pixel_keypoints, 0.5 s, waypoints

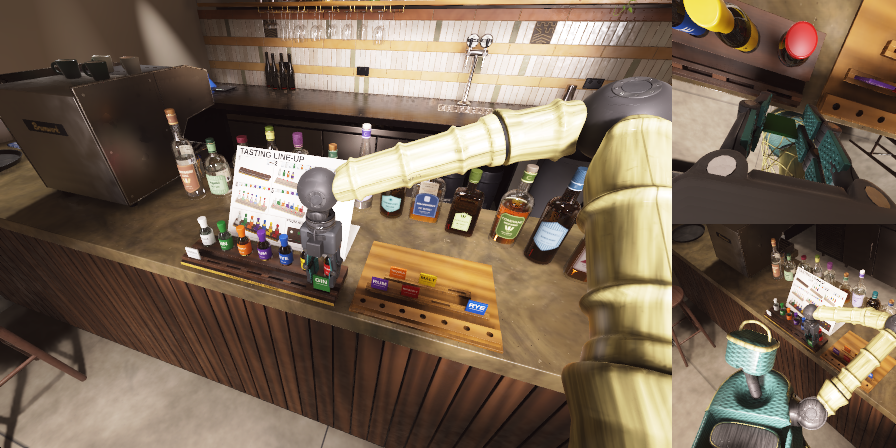R -30 119 704, 1 81 58, 95 18 -27, 43. Base. Head -16 36. Camera 617, 0 -81 -59

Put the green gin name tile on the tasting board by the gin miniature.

R408489590408542578425548585 B500500500
